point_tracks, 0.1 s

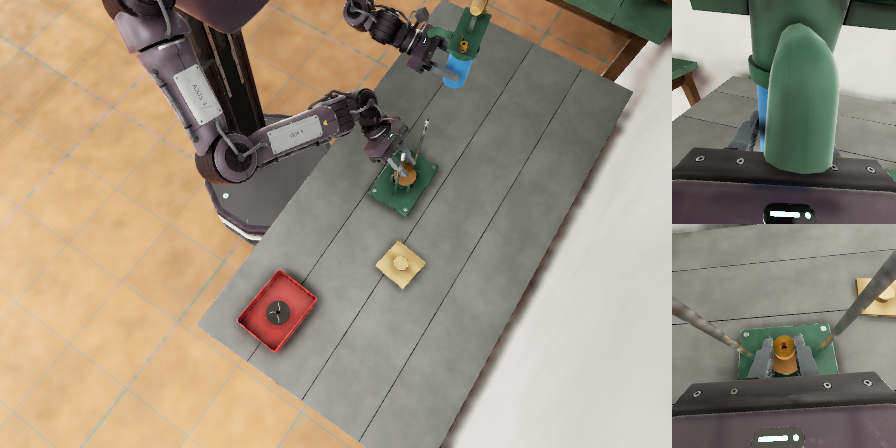R 176 -144 1233, 59 61 53, -55 78 -28, 26. L 307 -395 1239, 89 44 9, -39 86 -31, 57. Base. Camera 1974, -1 -34 -94
0: (379.4, 131.4, 1.170)
1: (410.3, 158.6, 1.239)
2: (400.9, 172.4, 1.226)
10: (415.4, 42.9, 1.228)
11: (452.6, 77.5, 1.227)
12: (462.3, 53.9, 1.251)
base: (0.000, 0.000, 0.000)

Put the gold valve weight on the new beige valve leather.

0: (379.0, 132.0, 1.172)
1: (407.3, 162.8, 1.239)
2: (403.0, 169.1, 1.233)
10: (415.2, 42.2, 1.225)
11: (453.7, 73.9, 1.226)
12: (461.2, 55.6, 1.245)
